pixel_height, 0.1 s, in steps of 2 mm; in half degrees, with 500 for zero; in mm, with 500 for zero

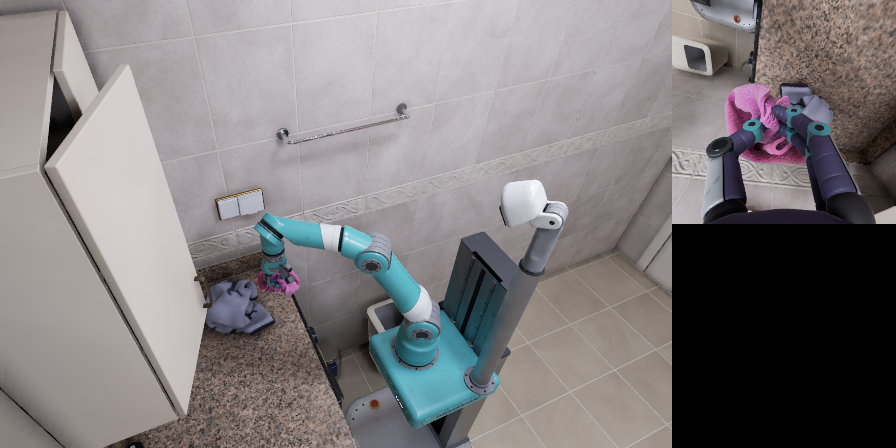R -167 986 809, -4 100 4, -77 0 -64, 0, tips 0 -19 120, 10 -6 121, -10 -6 120. Camera 2155, 0 68 73, 100 0 0

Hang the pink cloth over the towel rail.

R265297574497507497500t500529484i500479484m500480485
